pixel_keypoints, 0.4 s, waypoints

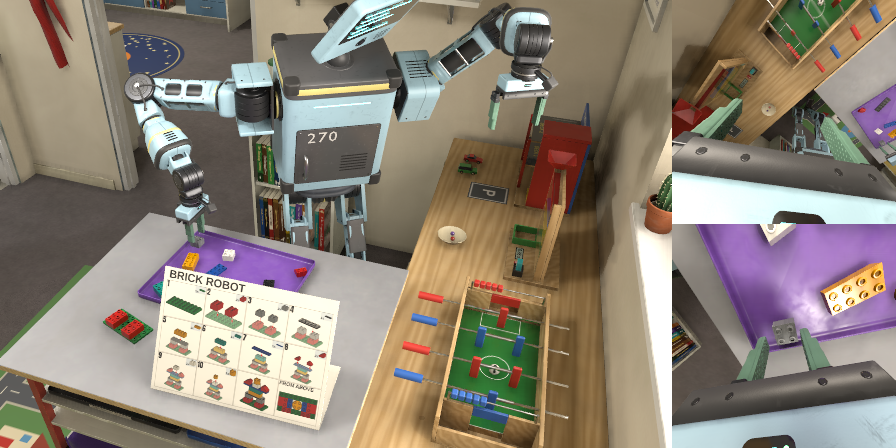R -435 30 1865, -3 80 60, -38 55 -75, 44. L 446 -256 1501, -3 81 59, -97 12 -21, 110. Base. Camera 1175, 3 -81 -59

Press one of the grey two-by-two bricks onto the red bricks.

R357475505367512505355530505 L686278500 B500500500
